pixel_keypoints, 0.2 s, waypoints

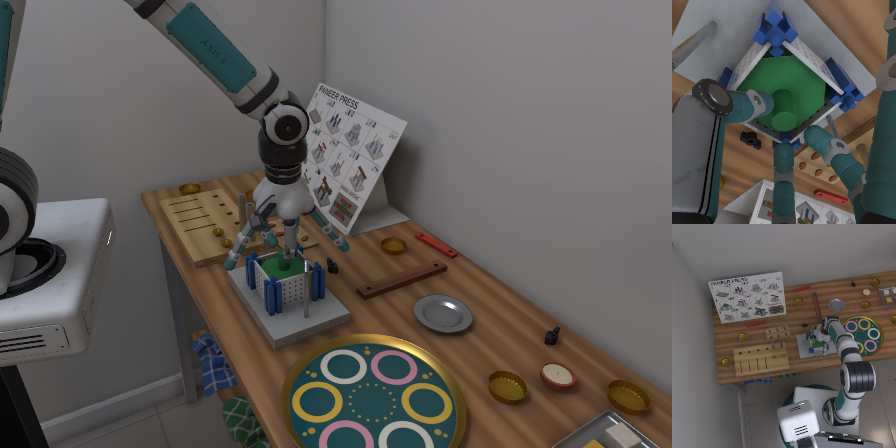R -94 41 881, -5 81 59, -29 -58 76, 36, tips 0 -27 146, 101 -33 139, 15 21 146, -15 21 146, -104 -34 137. Base. Camera 1416, 3 -87 -49

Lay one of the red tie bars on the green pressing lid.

R462420504465525492459487513t500488500i509497493m508511500r493510500l495498496 B500500500
